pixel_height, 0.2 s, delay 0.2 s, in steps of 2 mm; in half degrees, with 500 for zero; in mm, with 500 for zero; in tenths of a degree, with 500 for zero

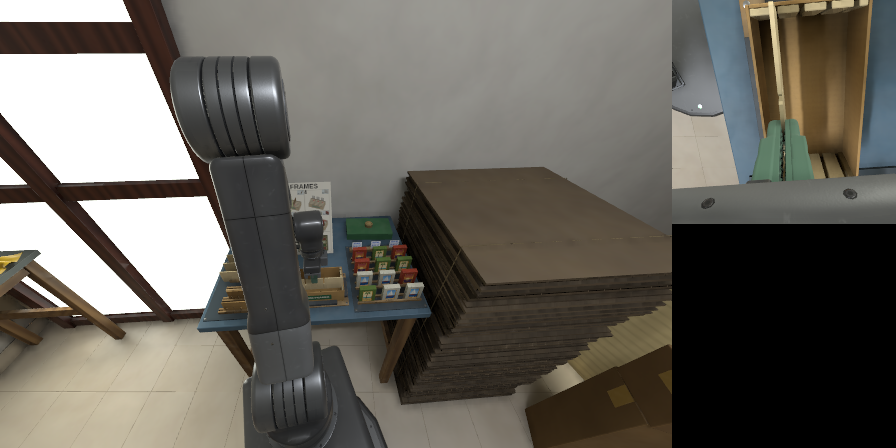R -71 600 453, 0 100 0, -7 0 100, 2. Base. Camera 1530, 0 63 77, 100 0 0

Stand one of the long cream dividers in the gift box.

R314284445500500500498
